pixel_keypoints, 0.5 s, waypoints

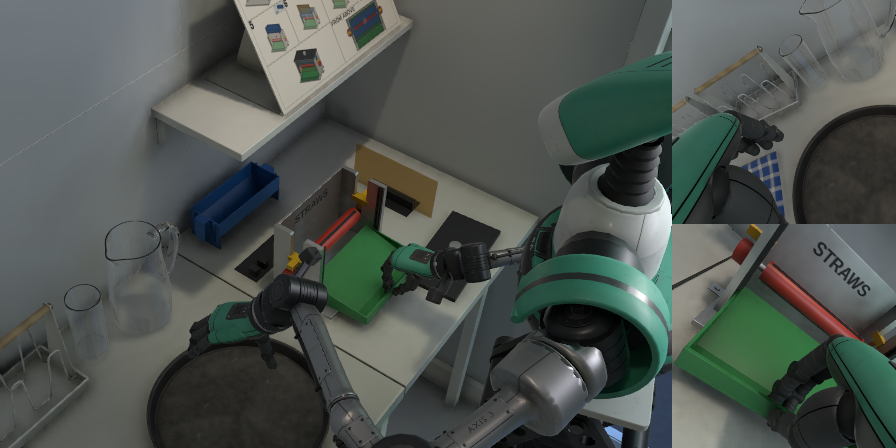R 116 130 1786, -27 58 77, -78 -60 19, 0, tips 15 39 124, 23 52 125, 6 52 124, -10 43 56, -22 42 50. L -157 201 1390, -6 72 69, 94 27 -20, 96, tips 15 12 123, 21 -106 124, 4 -106 125, -13 -107 122, -28 -104 102. Base. Camera 1360, 6 -72 -69

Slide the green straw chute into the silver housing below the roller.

R573543502556596502549587502t507532484i494477487m498479484r500500500l501500500 L399613500 B500500500
